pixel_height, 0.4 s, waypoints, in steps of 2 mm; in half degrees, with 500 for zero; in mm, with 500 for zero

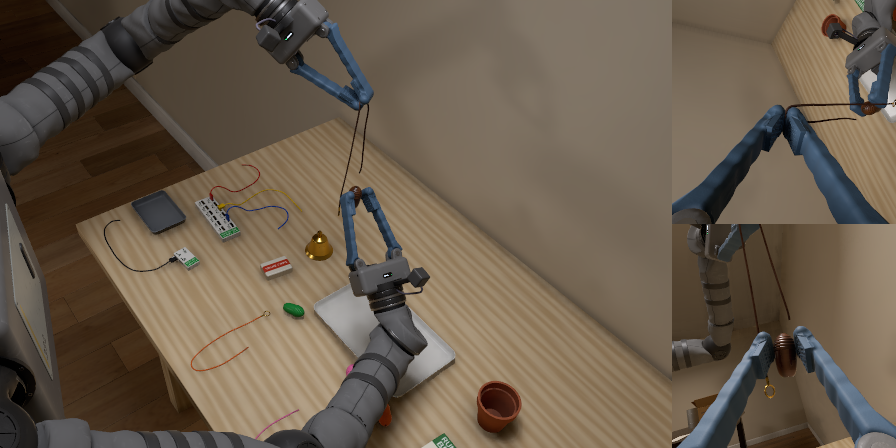R 74 736 814, -31 -62 72, 87 13 48, 22. L 66 542 829, 74 60 -32, -58 80 14, 0. Camera 1830, 3 70 71, 100 -5 0

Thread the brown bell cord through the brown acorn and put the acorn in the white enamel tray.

R357198547500500501479 L360097644500500500500
